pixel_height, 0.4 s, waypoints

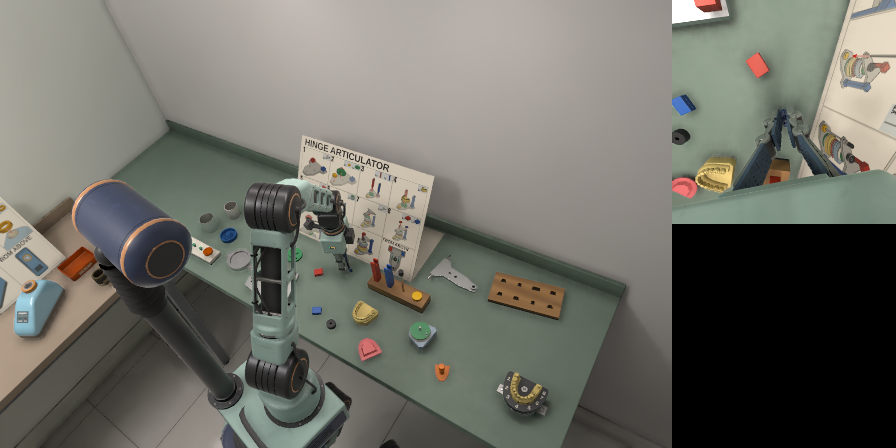R -188 1170 892, 0 100 0, 18 0 98, 9. Base. Camera 1191, -13 73 67, 98 18 0

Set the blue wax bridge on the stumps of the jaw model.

R346242142500530500496 B500500500
